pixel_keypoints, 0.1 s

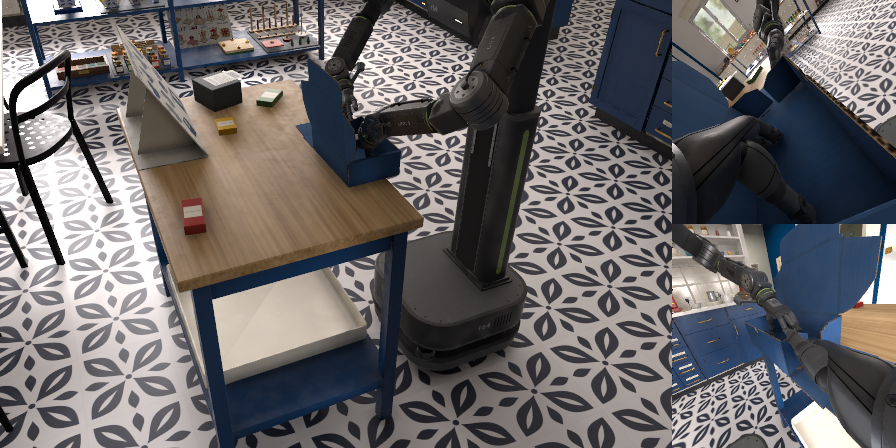R 84 -308 1853, 67 74 1, -46 43 -78, 22, tips 47 87 63, 22 117 85, 4 127 89, -15 122 82, -33 102 74. L 63 -161 1685, -4 80 60, 55 52 -65, 81, tips 12 11 103, 18 -89 104, 4 -90 105, -11 -90 102, -24 -88 86. Base. Camera 1651, 0 -81 -59

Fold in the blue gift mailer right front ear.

R500309483533345488530351491t500500500i501502497m500500499r500500500l500501498 L525355503533425504514403501t501494502i500500500m501505502r500500500l500500500 B500500500
